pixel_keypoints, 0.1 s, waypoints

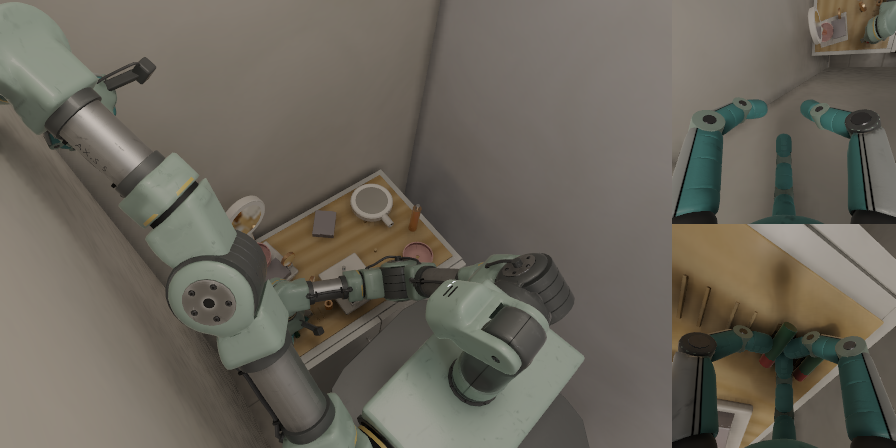R -121 290 1293, 1 52 85, -82 49 -28, 9, tips 0 -21 133, 7 4 133, -7 4 133. L -316 -128 659, -12 9 99, 84 54 5, 40, tips 0 28 147, 24 -14 146, -24 -14 147. Base. Camera 1265, -2 -52 -86

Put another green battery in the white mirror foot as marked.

R465629490464646493458652494t500507497i494496496m505497495 L233316500291379500250342500i500500500m500500500 B500500500
